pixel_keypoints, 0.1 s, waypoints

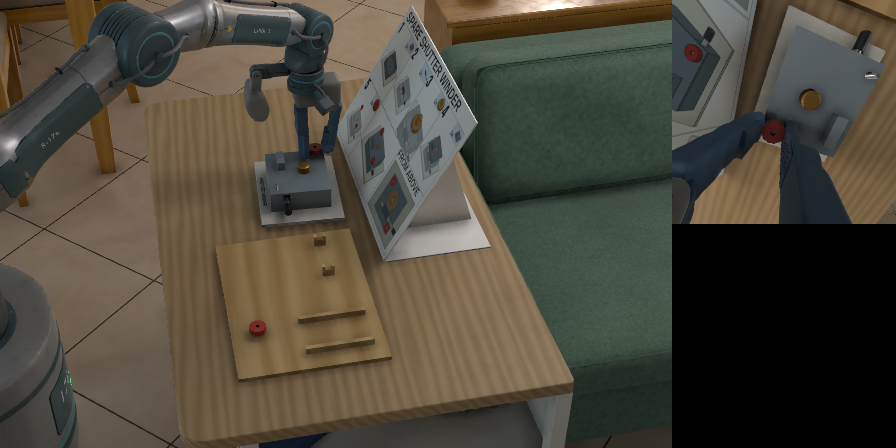R -52 -141 2094, 1 80 60, -98 12 -15, 26. Base. Camera 1239, -2 -79 -61

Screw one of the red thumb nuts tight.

R471300504477386500468381507 B500501500
